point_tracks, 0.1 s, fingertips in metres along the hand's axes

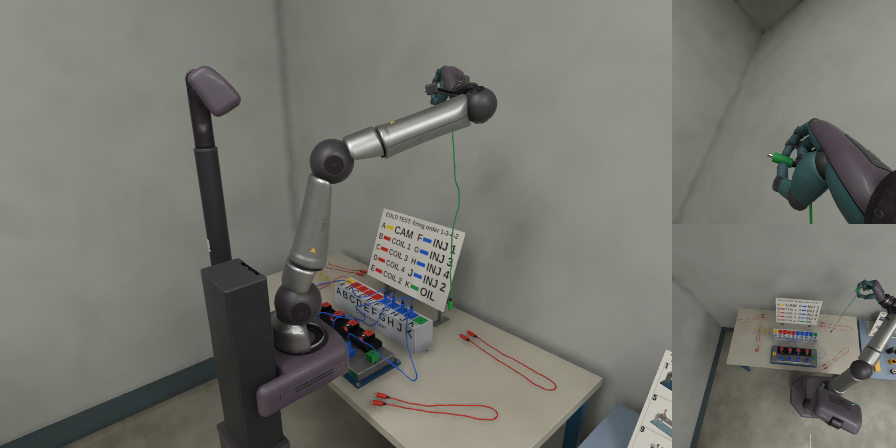R 264 -359 1131, -27 9 96, 14 -98 14, 2, tips 18 34 106, 19 57 107, 7 45 63, -10 43 56, -22 42 51. Base. Camera 903, -4 -95 -32
0: (455.9, 72.0, 1.016)
1: (431.3, 95.3, 1.130)
2: (432.2, 87.6, 1.133)
3 thumb: (0.018, 0.034, 0.106)
4 index: (0.019, 0.057, 0.107)
5 middle: (0.007, 0.045, 0.063)
6 ring: (-0.010, 0.043, 0.056)
7 little: (-0.022, 0.042, 0.051)
base: (0.000, 0.000, 0.000)

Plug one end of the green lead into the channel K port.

0: (454.6, 71.9, 1.018)
1: (430.3, 94.8, 1.132)
2: (431.1, 87.9, 1.135)
3 thumb: (0.018, 0.042, 0.102)
4 index: (0.020, 0.048, 0.102)
6 ring: (-0.010, 0.043, 0.055)
base: (0.000, 0.001, 0.000)
